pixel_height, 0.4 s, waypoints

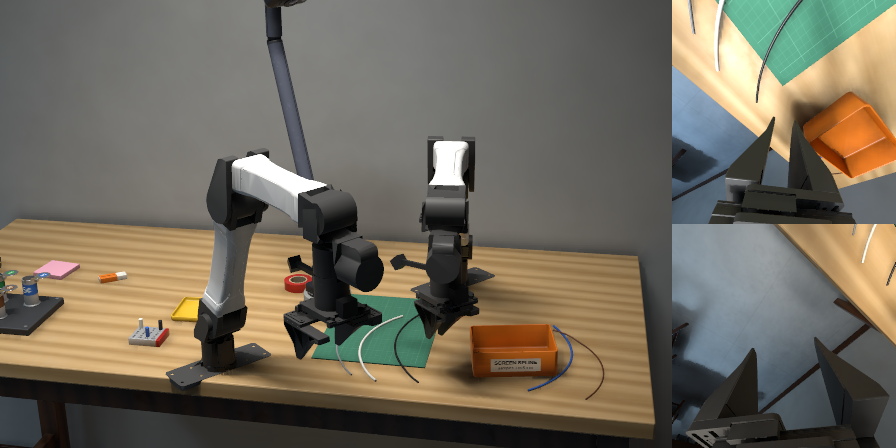R -49 797 1548, 1 100 -1, 81 0 59, 75. L 158 867 1732, 3 100 -5, 88 -1 47, 24. Camera 952, -1 35 94, 100 3 0

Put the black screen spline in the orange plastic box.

R318344156500500500500 L413352055498504500500
